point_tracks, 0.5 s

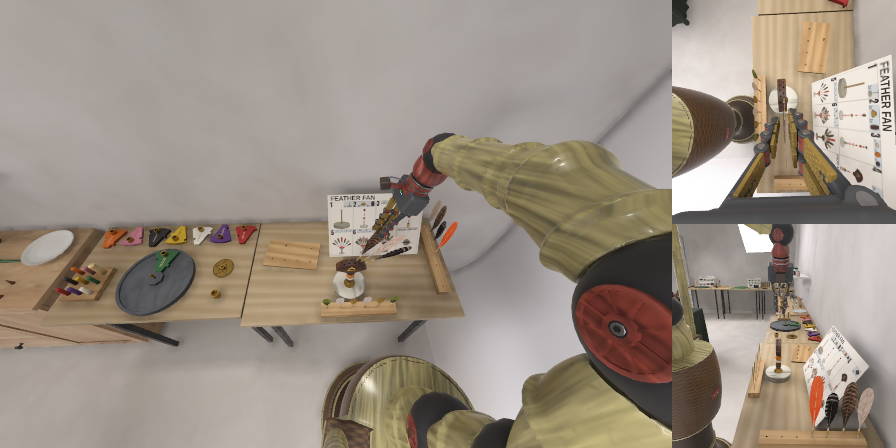R 140 17 678, -32 60 73, -5 -78 62, 14. Base. Camera 938, 0 -62 -79
0: (402.7, 202.0, 0.590)
1: (382.2, 233.1, 0.667)
2: (380.2, 224.1, 0.688)
base: (0.000, 0.000, 0.000)

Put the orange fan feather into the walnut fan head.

0: (416.3, 187.8, 0.553)
1: (393.7, 223.7, 0.628)
2: (390.1, 212.3, 0.654)
